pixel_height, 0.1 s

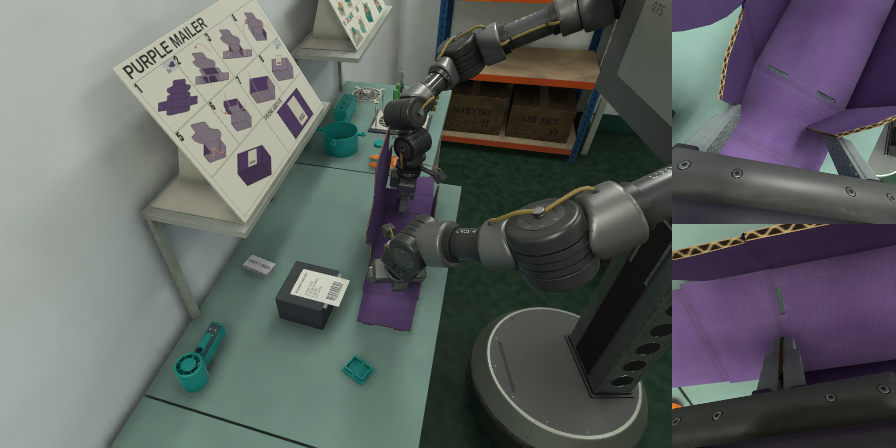R 147 819 947, -6 100 1, -19 0 -98, 2. L 93 814 682, -4 86 50, 100 3 2, 97. Base. Camera 841, -4 68 73, 100 5 0

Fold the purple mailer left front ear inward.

R402210008499498497501 L401274028499513507483 B500500500
